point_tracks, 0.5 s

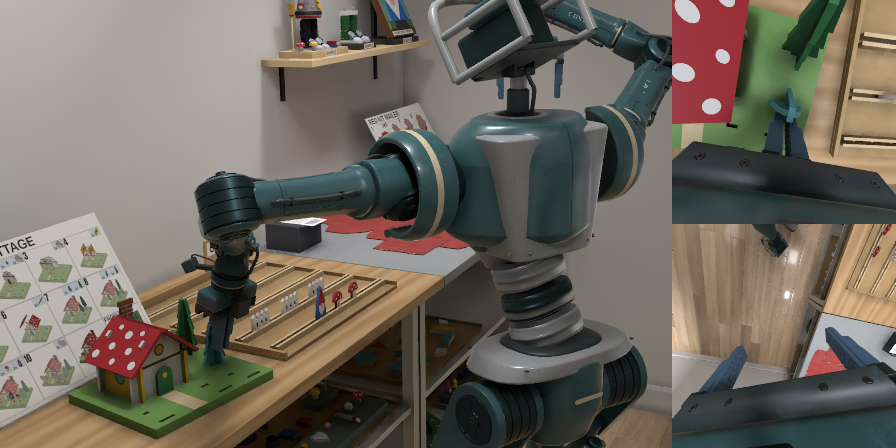R 422 -287 1986, 4 96 27, -100 1 8, 110. L -215 220 1690, -17 89 41, 62 -23 75, 6. Base. Camera 1510, -3 -97 -26
0: (529.1, 36.0, 1.954)
1: (558.2, 91.1, 1.981)
2: (497.9, 92.6, 1.991)
10: (227.3, 285.4, 1.640)
11: (224.4, 338.9, 1.699)
12: (214.6, 343.5, 1.680)
base: (0.000, 0.000, 0.000)

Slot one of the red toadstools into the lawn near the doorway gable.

0: (529.1, 36.1, 1.954)
1: (558.2, 91.1, 1.981)
2: (497.9, 92.7, 1.992)
10: (227.4, 287.5, 1.641)
11: (227.4, 339.6, 1.706)
12: (211.8, 346.8, 1.676)
